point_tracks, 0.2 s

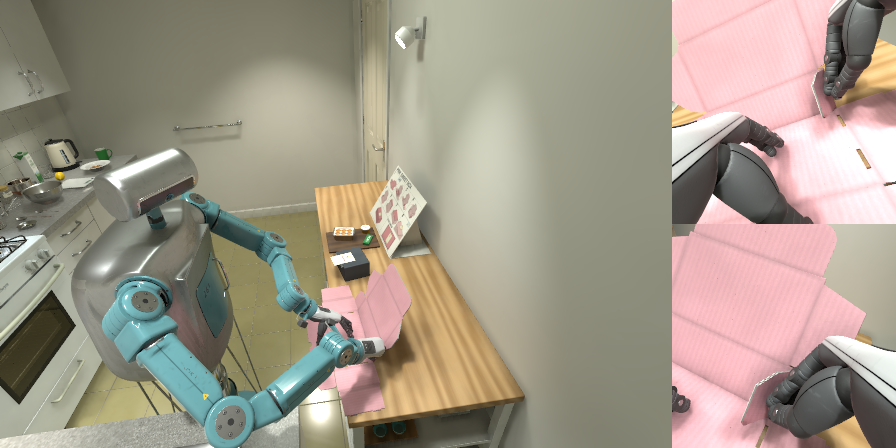R 99 390 1002, -1 55 83, 98 -16 11, 0, tips 13 40 123, 21 48 125, 4 49 125. L -3 384 1080, 17 95 25, -90 25 -35, 96, tips 15 13 123, 21 -106 124, 4 -104 126. Base. Camera 911, -6 -85 -52
0: (371.6, 341.7, 0.902)
1: (364.5, 352.5, 1.000)
2: (370.9, 351.2, 1.003)
3: (0.013, 0.040, 0.123)
4: (0.021, 0.048, 0.125)
5: (0.004, 0.049, 0.125)
10: (327.4, 307.9, 1.051)
11: (317.6, 347.4, 1.060)
12: (349.7, 334.0, 1.101)
13: (0.015, 0.013, 0.123)
14: (0.021, -0.106, 0.124)
15: (0.004, -0.104, 0.126)
base: (0.000, 0.000, 0.000)

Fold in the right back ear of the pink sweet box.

0: (367.3, 331.8, 0.938)
1: (364.5, 345.8, 1.032)
2: (370.8, 344.3, 1.033)
3: (0.014, 0.042, 0.122)
4: (0.022, 0.050, 0.125)
10: (327.7, 310.6, 1.057)
11: (317.5, 349.4, 1.065)
12: (347.3, 338.0, 1.105)
13: (0.015, 0.012, 0.123)
15: (0.003, -0.091, 0.128)
